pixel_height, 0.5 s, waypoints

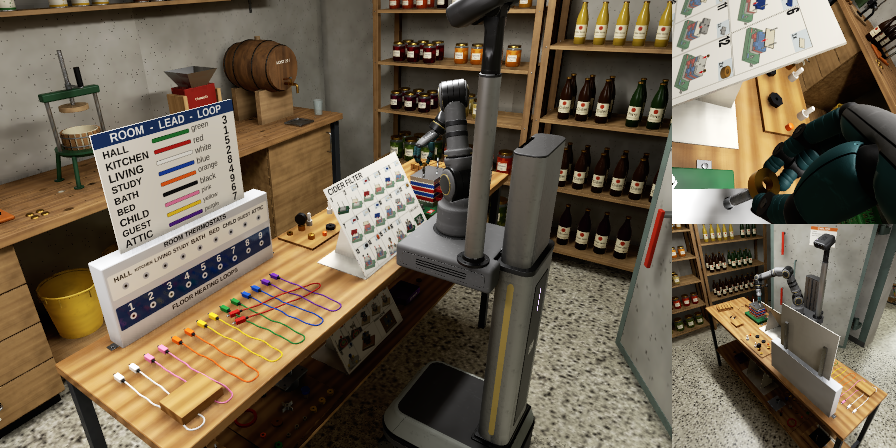R 303 621 1780, -1 100 -1, -97 -1 -23, 13, tips 13 26 104, 20 53 106, 6 50 105. Base. Camera 823, -2 44 90, 100 4 0

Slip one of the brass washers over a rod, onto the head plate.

R423164189498500501487t501511497i499492498m500496499
